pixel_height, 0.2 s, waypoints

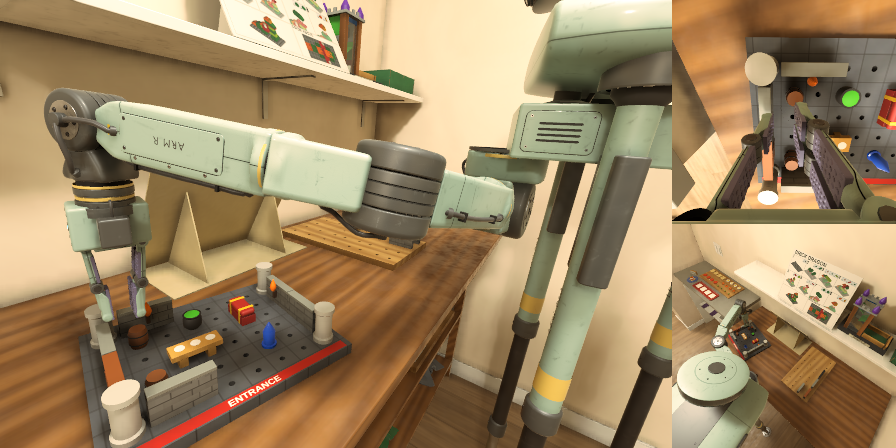R -291 250 392, -1 100 0, 75 1 67, 23. Base. Camera 355, 2 28 96, 100 -6 0

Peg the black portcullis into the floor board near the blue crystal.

R159284114501498500503 B500500500
